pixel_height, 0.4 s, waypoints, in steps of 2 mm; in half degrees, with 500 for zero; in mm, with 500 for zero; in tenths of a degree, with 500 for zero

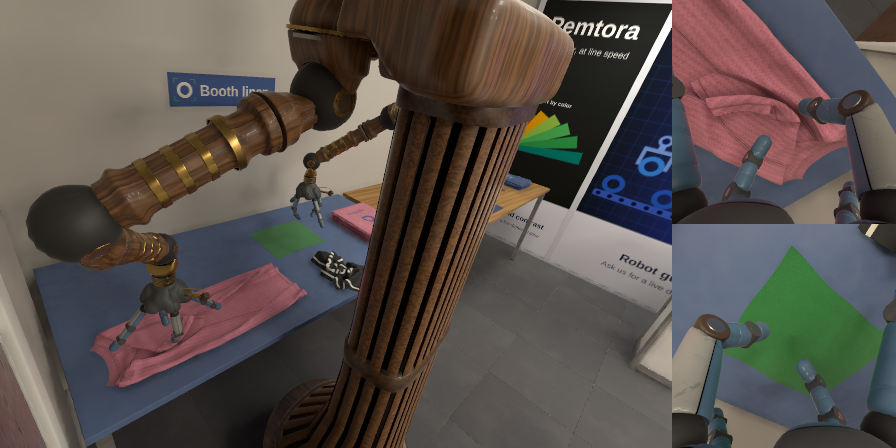R -41 784 1537, 0 100 0, -81 0 -58, 55, tips 0 -37 179, 146 0 158, 0 37 179, -146 0 158. L -380 811 745, 0 100 0, 66 0 -75, 55, tips 0 37 179, 146 0 157, 0 -37 179, -143 0 161. Base. Camera 1703, 7 47 88, 99 -14 0

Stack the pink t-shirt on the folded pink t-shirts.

R305214459500500500501t500499500i499500501m500500500r500500500 L172319446500507500501t500501500i500500500m500500500r496500496 B495500531
